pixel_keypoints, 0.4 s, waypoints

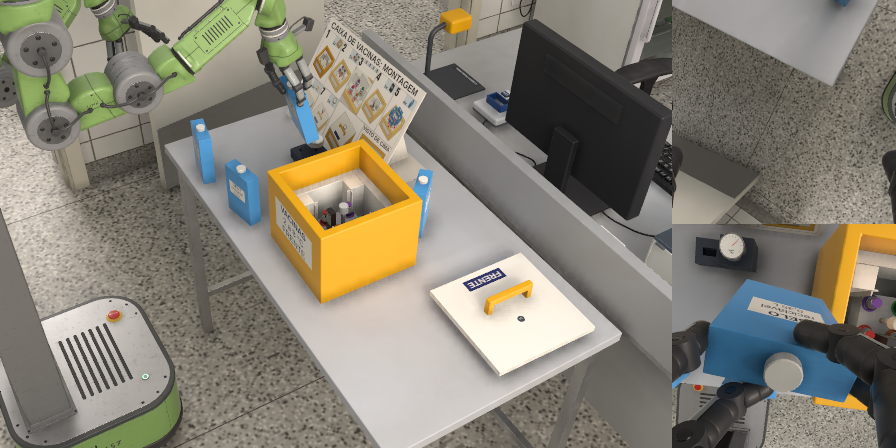R -94 -298 1786, 19 62 76, 64 51 -58, 45, tips 19 -47 146, 18 14 145, -18 46 147, -18 -14 145. L -485 -414 2047, 40 61 68, -53 76 -37, 126, tips 18 74 147, 18 -74 147, -18 -74 147, -18 74 147. Base. Camera 1355, 1 -73 -68

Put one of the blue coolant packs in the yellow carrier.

R454255450459316449474331453t500513499i501495499m501482498r501504499 L308176497318252516359192489m500500500 B500500500
